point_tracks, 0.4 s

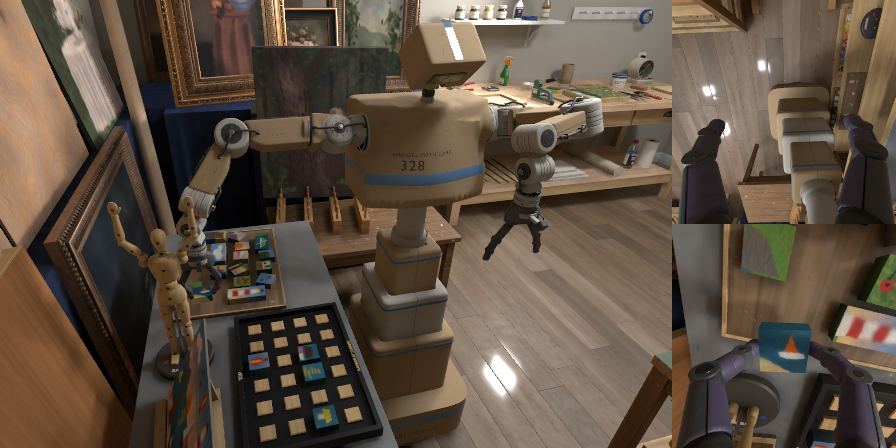R -400 205 1283, -3 87 50, 92 -17 35, 46, tips 0 -31 146, 0 31 147. L 464 73 1130, -2 86 51, -97 11 -23, 126, tips 0 75 146, 0 -74 147. Base. Camera 1648, 2 -86 -50
0: (196.2, 258.2, 1.223)
1: (190.0, 293.8, 1.272)
2: (212.6, 288.9, 1.295)
3: (0.000, -0.031, 0.146)
4: (0.000, 0.031, 0.147)
10: (521.9, 210.9, 1.069)
11: (486.5, 254.4, 1.114)
12: (535.0, 247.3, 1.147)
13: (0.000, 0.075, 0.146)
14: (0.000, -0.074, 0.147)
base: (0.000, 0.000, 0.000)

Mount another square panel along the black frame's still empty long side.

0: (231.6, 265.8, 1.191)
1: (228.0, 303.2, 1.236)
2: (243.3, 295.6, 1.266)
3: (0.000, -0.022, 0.144)
4: (0.000, 0.017, 0.144)
10: (522.0, 211.0, 1.069)
11: (486.6, 254.5, 1.114)
12: (535.0, 247.4, 1.147)
